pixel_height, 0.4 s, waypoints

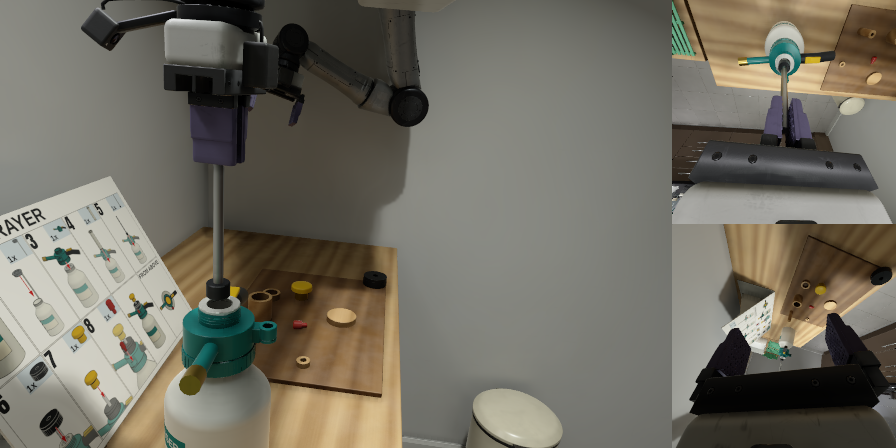R -142 75 1113, -16 91 -39, 92 28 29, 94. L -102 65 426, 0 100 1, 20 -1 98, 9. Base. Camera 450, 2 29 96, 100 -8 0

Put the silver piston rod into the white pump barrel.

L219229307499500497491 B500500500
